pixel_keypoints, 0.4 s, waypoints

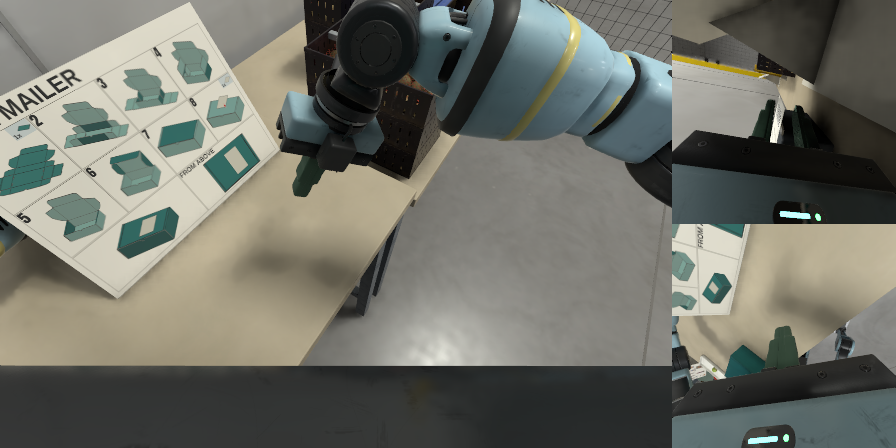R -46 -52 437, -41 56 71, 88 6 46, 0. L -412 -177 641, 70 -55 46, -6 60 80, 26. Base. Camera 1298, 0 -54 -84

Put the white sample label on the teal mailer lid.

R502336499456441497473443502 L241402515307373511298347511 B500500500
